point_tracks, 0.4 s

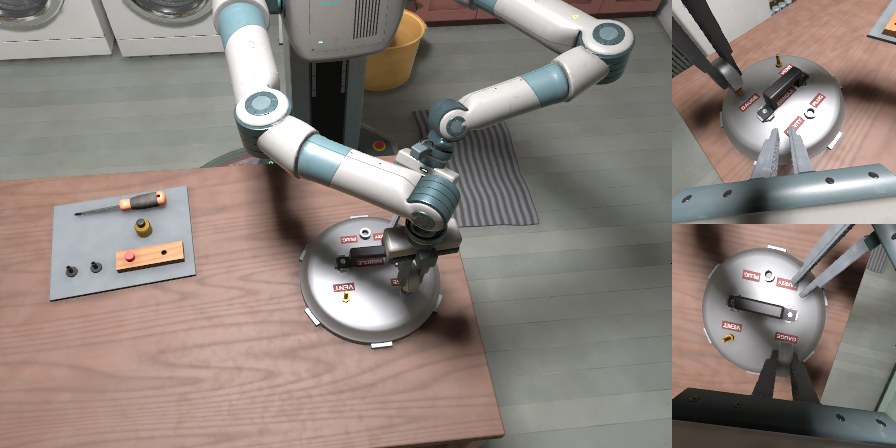R 144 104 1121, -3 53 85, 98 -15 12, 21. L 133 14 1237, -36 85 39, -83 -48 28, 18. Base. Camera 1109, 3 -53 -85
0: (418.3, 245.9, 1.019)
1: (398.9, 278.2, 1.118)
2: (419.2, 274.8, 1.123)
10: (419.9, 180.6, 1.190)
11: (389.2, 225.3, 1.242)
12: (404.3, 233.7, 1.232)
base: (0.000, 0.000, 0.000)

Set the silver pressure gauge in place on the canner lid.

0: (417.9, 247.8, 1.023)
1: (403.7, 278.8, 1.124)
2: (413.5, 277.2, 1.126)
10: (419.5, 182.1, 1.194)
11: (389.1, 226.5, 1.247)
12: (404.1, 234.9, 1.236)
